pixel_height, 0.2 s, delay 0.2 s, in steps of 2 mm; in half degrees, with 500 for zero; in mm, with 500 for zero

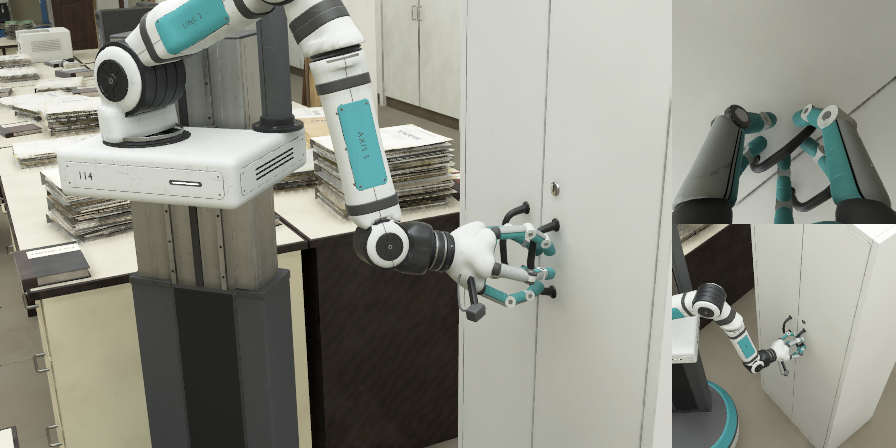R 286 482 1186, 94 26 20, -21 0 98, 41, tips 0 -28 147, 29 -9 147, 17 24 147, -17 23 147, -29 -10 146. Camera 1529, -1 32 95, 100 4 0

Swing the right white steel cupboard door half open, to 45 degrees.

R536265523500500500485t500508500i492502500m495494500r505494500l507502500
